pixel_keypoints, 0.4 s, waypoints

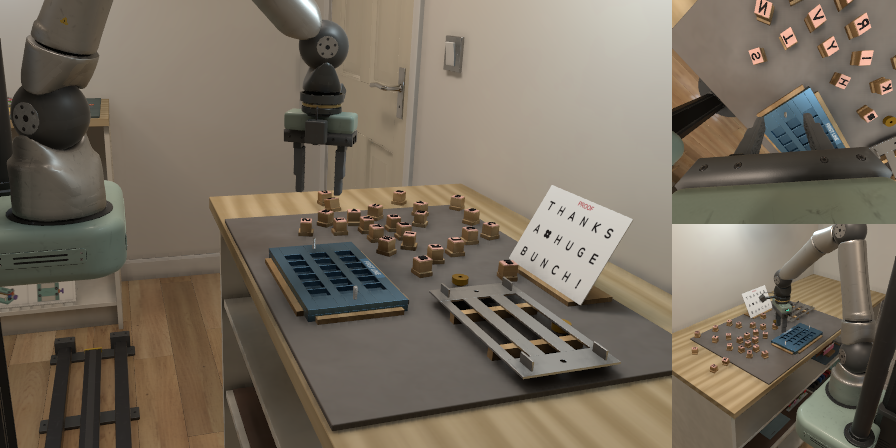R -28 -63 1108, -4 95 31, 98 10 -17, 53. Base. Camera 411, 3 -95 -31

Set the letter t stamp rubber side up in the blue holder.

R506368604490466591518463612 B500500500
